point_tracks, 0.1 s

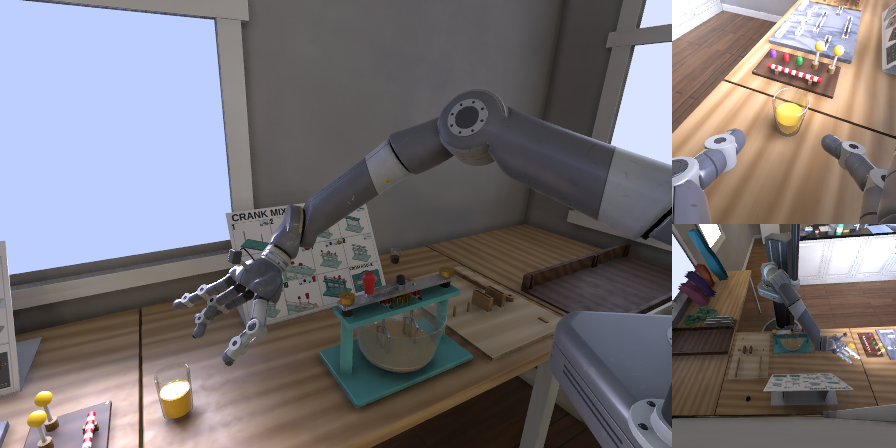R -226 218 680, -53 77 -36, -74 -21 64, 84, tips 0 -55 176, 30 123 158, 0 53 178, -30 121 160. Base. Camera 1342, 1 -95 -32
0: (254.5, 285.7, 0.723)
1: (230.7, 350.4, 0.647)
2: (201.8, 327.3, 0.713)
3: (0.000, -0.055, 0.176)
4: (0.030, 0.123, 0.158)
5: (0.000, 0.053, 0.178)
6: (-0.030, 0.121, 0.160)
base: (0.000, 0.000, 0.000)

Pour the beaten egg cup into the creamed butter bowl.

0: (249.3, 293.1, 0.726)
1: (223.2, 357.7, 0.649)
2: (195.4, 333.2, 0.716)
4: (0.030, 0.125, 0.157)
5: (0.000, 0.052, 0.178)
6: (-0.030, 0.125, 0.157)
